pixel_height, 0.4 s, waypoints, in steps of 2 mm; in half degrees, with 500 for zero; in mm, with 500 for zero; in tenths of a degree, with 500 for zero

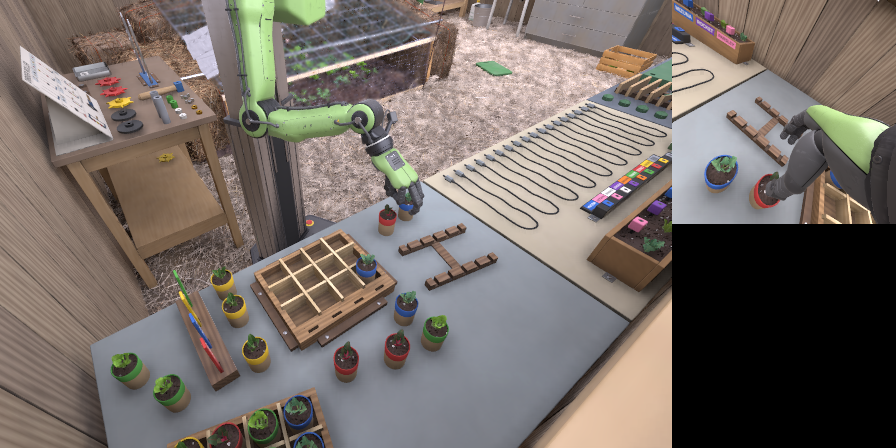R 154 546 648, 9 100 5, 62 -2 -79, 68, tips 15 5 124, 24 88 126, 7 88 125, -10 40 66. Base. Camera 1485, -1 69 72, 100 2 0

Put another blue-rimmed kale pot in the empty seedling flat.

R409187462500471502499t500500500i500500500m500500500r500500500 B500500500
